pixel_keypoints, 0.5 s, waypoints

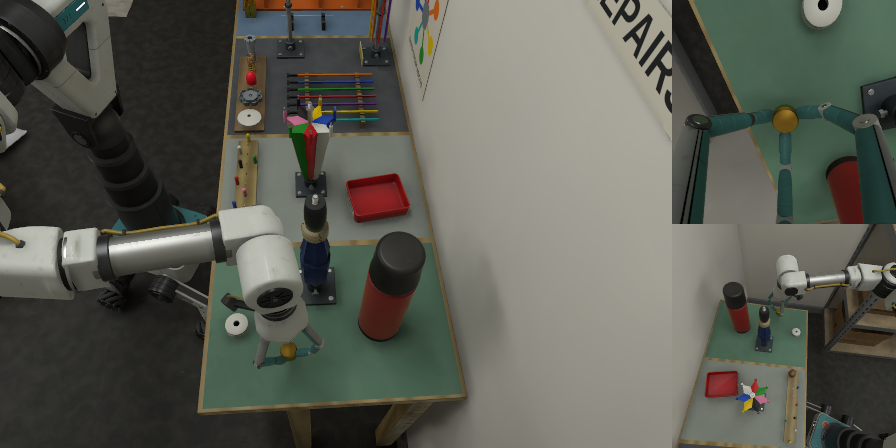R -83 233 836, 1 57 82, 68 -60 41, 25, tips 0 -19 199, 20 10 200, -12 9 198. Base. Camera 911, 4 -54 -84

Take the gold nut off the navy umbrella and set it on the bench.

R452673563448709564462697552t501521494i475480488m516490493 B500500500
